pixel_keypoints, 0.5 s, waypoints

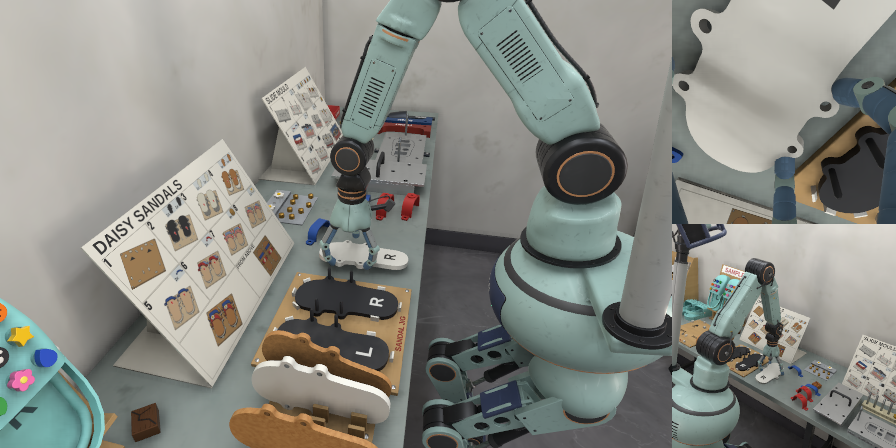R 34 72 937, 0 84 54, -18 53 -83, 101, tips 0 -87 144, 39 24 147, -37 22 146. Base. Camera 587, -1 -84 -54

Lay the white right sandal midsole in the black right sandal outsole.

R515485511516534501510574513i491498499m508499499 B500500500
